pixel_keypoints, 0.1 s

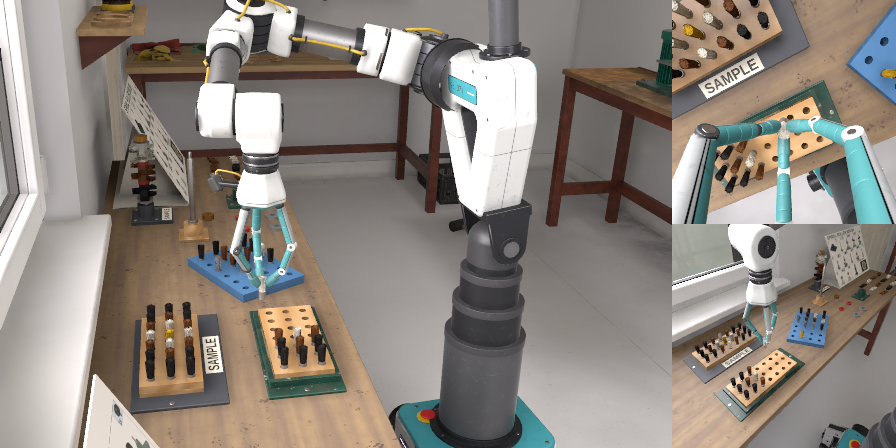R -130 97 1344, -3 93 37, 70 -25 67, 8, tips 0 -11 198, 8 5 199, -9 5 199. Base. Camera 700, 2 -93 -37

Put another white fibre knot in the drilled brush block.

R437516474432616475442610472t500510496i485491493m516492493 B500500500
